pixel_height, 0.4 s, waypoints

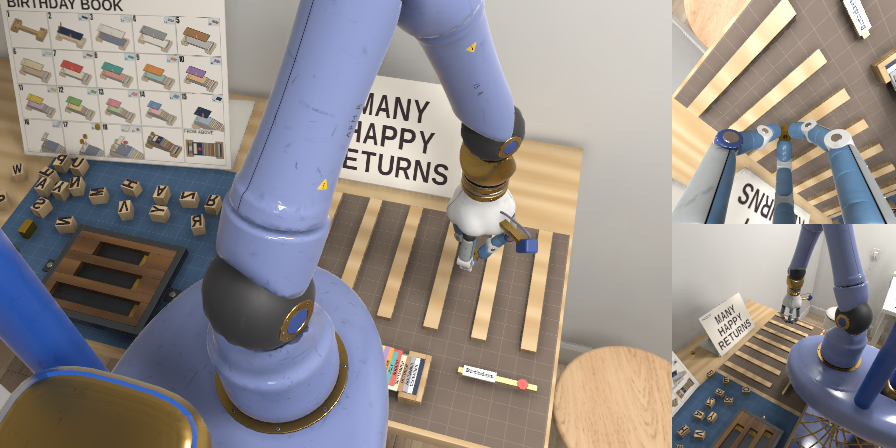R 147 810 578, 1 100 1, -100 1 -4, 11, tips 0 -13 145, 12 7 145, -11 7 145. Base. Camera 896, -6 78 62, 100 7 0

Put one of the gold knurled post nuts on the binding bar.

R461276086499502500489t500506497i491495495m508496496 B500500500
